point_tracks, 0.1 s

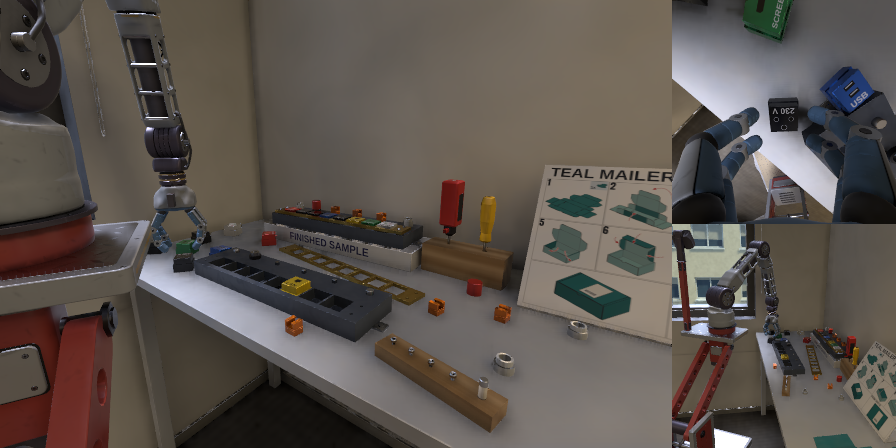R -393 49 835, 1 97 25, 97 -7 23, 54, tips 18 -35 147, 18 35 146, -18 35 146, -18 -35 146. Camera 324, -1 -97 -25
0: (174.3, 195.7, 0.805)
1: (165.0, 243.5, 0.827)
2: (196.2, 241.0, 0.844)
3: (0.018, -0.035, 0.147)
4: (0.018, 0.035, 0.146)
5: (-0.018, 0.035, 0.146)
6: (-0.018, -0.035, 0.146)

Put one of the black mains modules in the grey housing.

0: (174.7, 197.7, 0.806)
1: (165.2, 245.4, 0.828)
2: (196.6, 242.9, 0.845)
